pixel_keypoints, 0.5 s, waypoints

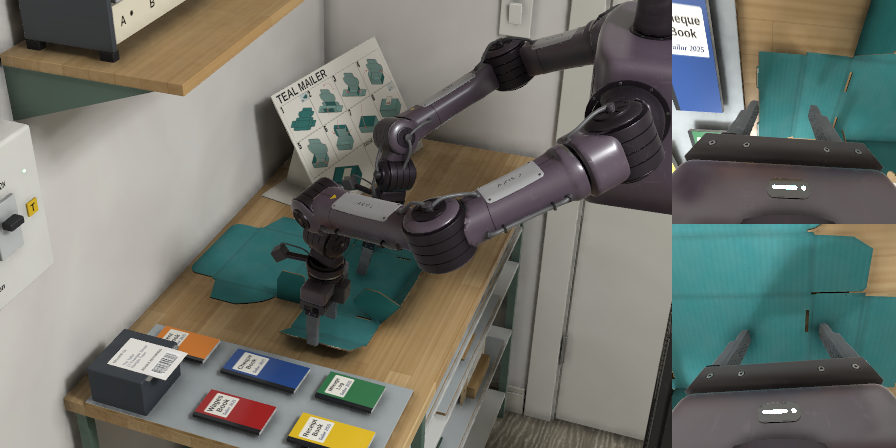R 72 65 2139, -22 79 58, 33 -50 80, 100. L -26 186 1885, -5 81 59, 40 -52 76, 73. Base. Camera 1199, -1 -85 -53

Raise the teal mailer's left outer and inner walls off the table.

R548485503525577501543530504 L495559513500615509486649521 B500500500
